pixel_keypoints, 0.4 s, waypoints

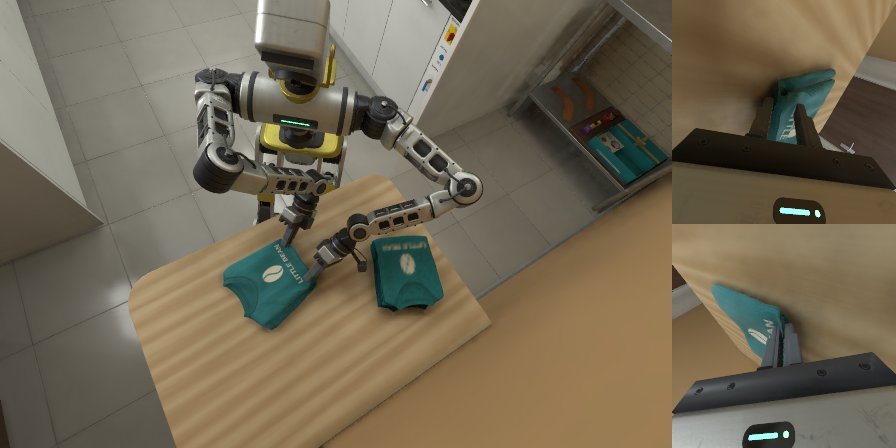R -151 56 995, -43 82 37, 49 -13 86, 5. L -72 151 958, -64 68 35, -42 8 -91, 30. Base. Camera 1768, 12 -41 -91

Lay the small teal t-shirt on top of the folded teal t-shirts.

R465476500448527504451525496 L501536496469579492479573500 B500500500
